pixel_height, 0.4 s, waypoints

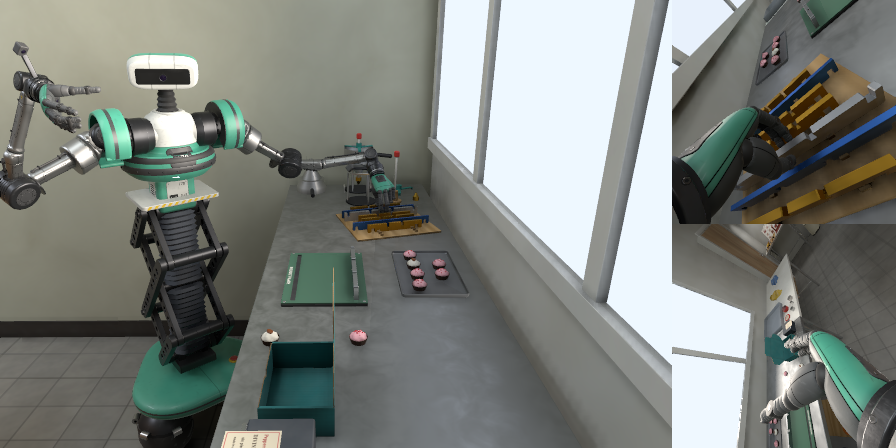R -595 134 1211, 100 4 -8, -9 40 -91, 96, tips 15 -12 123, 21 106 124, 4 106 125, -13 107 122, -28 104 102. L 175 621 1846, 11 99 -9, -26 12 96, 18, tips 15 -30 124, 24 -64 125, 6 -63 125, -10 -40 66, -22 -39 59. Base. Camera 660, 0 35 94, 100 0 0

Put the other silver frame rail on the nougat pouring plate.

R084101526 L381209039500500500489t500494500i500506500m500504500r500500499l500500500 B500500500
